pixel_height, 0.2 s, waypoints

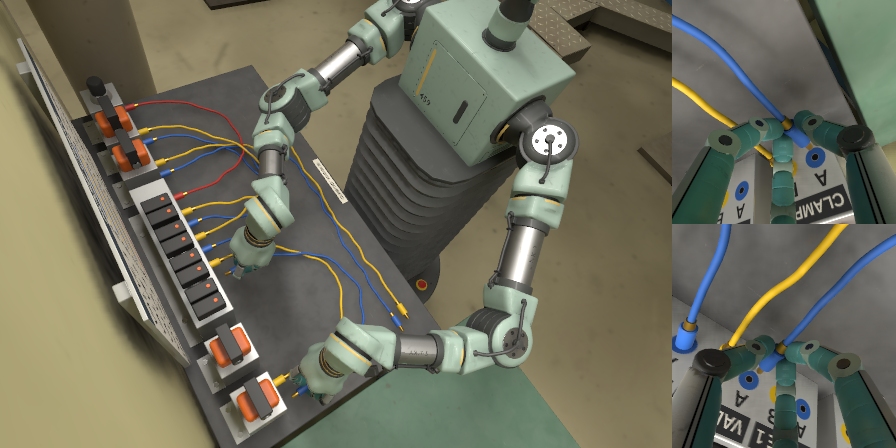R -78 902 360, -24 97 -8, 60 8 -80, 8, tips 0 -18 150, 7 5 147, -7 6 147. L 78 902 117, -22 97 -11, 48 0 -88, 8, tips 0 19 150, 7 -5 147, -7 -5 146. Base. Camera 962, 13 87 47, 99 -15 0

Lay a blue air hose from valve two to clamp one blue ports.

R242265059500500500492t500513495i497492497m503492497 L306381060500500500492t500491497i497505498m503507497 B500500500
